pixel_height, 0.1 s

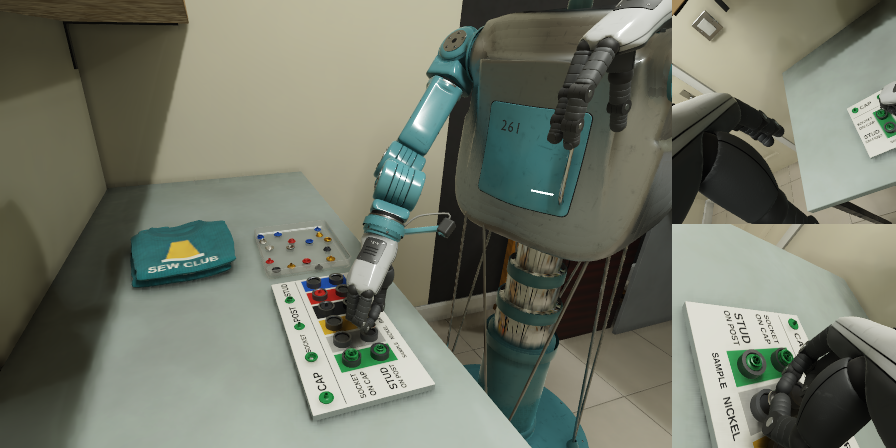R 51 396 507, -2 100 -3, -55 -3 -84, 0, tips 18 37 106, 20 52 108, 7 43 69. L 272 80 435, 0 100 0, 83 0 56, 96, tips 15 12 123, 21 -106 124, 4 -106 125. Base. Camera 429, 0 41 91, 100 0 0

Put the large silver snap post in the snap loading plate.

R368325032500500500500t501502499i500498499m500500500 L591126349 B500500500
